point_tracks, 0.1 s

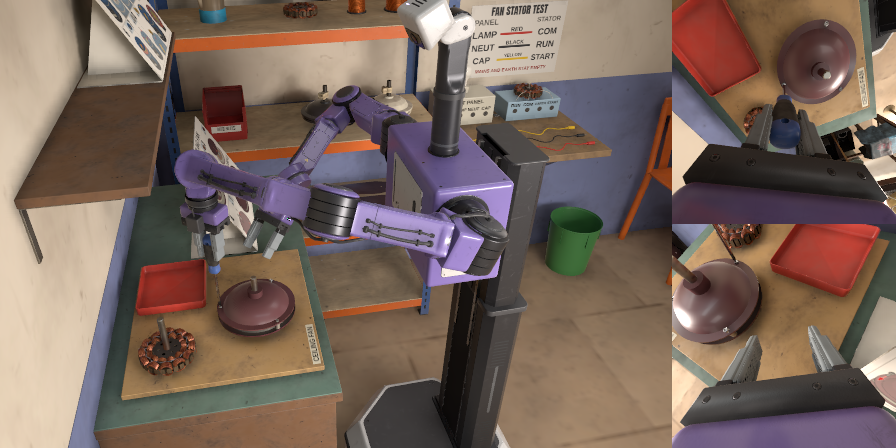R -210 65 1547, -46 89 -4, -75 -36 56, 66. L -284 62 1305, 2 84 54, 91 22 -36, 33. Base. Camera 988, -1 -84 -55
0: (277.8, 207.7, 1.552)
1: (268.0, 253.5, 1.523)
2: (246.5, 241.2, 1.571)
10: (202.4, 205.1, 1.240)
11: (219.7, 253.3, 1.295)
12: (200.2, 247.8, 1.315)
base: (0.000, 0.000, 0.000)

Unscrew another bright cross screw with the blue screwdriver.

0: (277.9, 207.7, 1.552)
1: (268.0, 253.4, 1.523)
2: (246.5, 241.2, 1.571)
10: (202.8, 206.3, 1.242)
11: (212.4, 253.5, 1.301)
12: (207.7, 249.7, 1.313)
